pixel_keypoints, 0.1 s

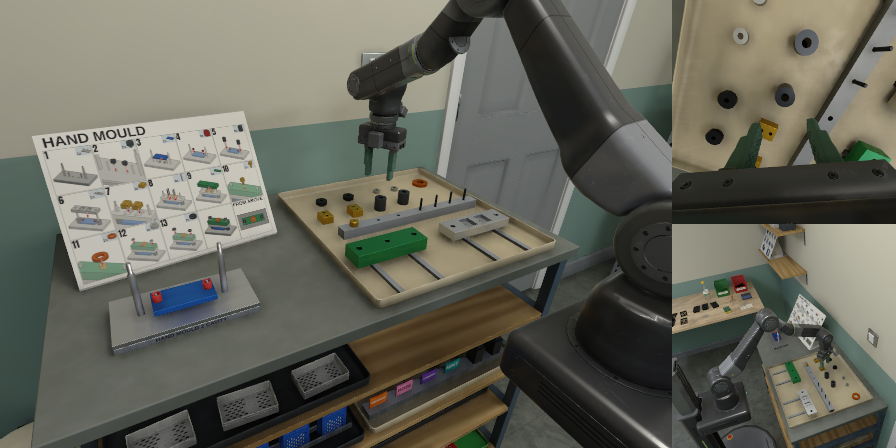R 111 -132 1048, -3 88 47, 84 28 -46, 52. Base. Camera 499, 3 -88 -48

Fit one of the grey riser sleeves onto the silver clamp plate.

R549370526534431525557440526 B500500500
